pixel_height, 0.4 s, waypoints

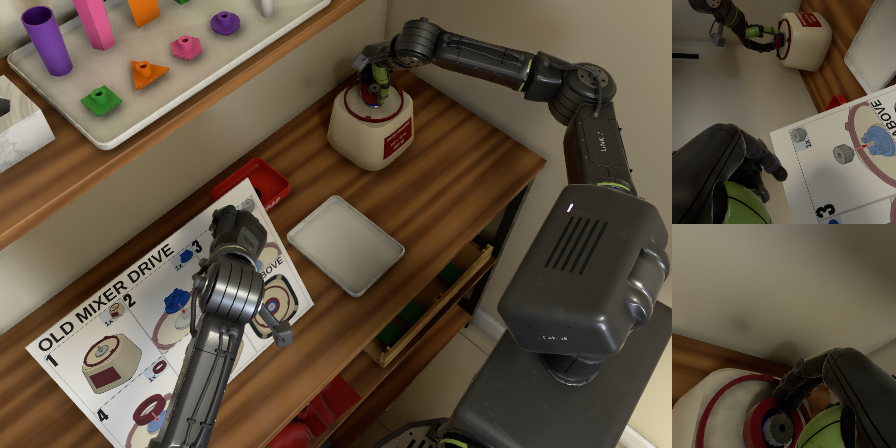R 92 984 983, -3 100 -2, -41 1 91, 47, tips 15 14 124, 24 76 125, 7 77 125, -10 42 56, -22 42 51. L -162 849 515, -58 72 37, -53 0 -85, 30, tips 15 -15 124, 15 -78 126, 7 -43 74, -10 -40 66, -21 -39 60. Base. Camera 1144, 1 84 55, 100 -1 0

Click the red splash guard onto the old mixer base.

R372093143500500500485t504546485i497476494m499477492r500500500l500500500 L219246294500500500499t500500500i500500500m500500500r500500500l500500499 B500500500
